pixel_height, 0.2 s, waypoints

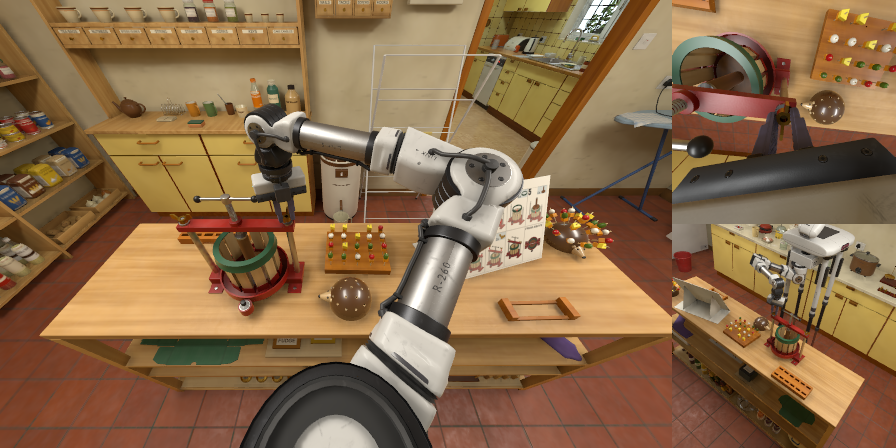R -128 383 427, 0 100 0, 94 0 35, 19. Base. Head 0 44. Camera 667, 0 69 72, 100 0 0

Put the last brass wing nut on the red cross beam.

R285215283500510500481 B500500500
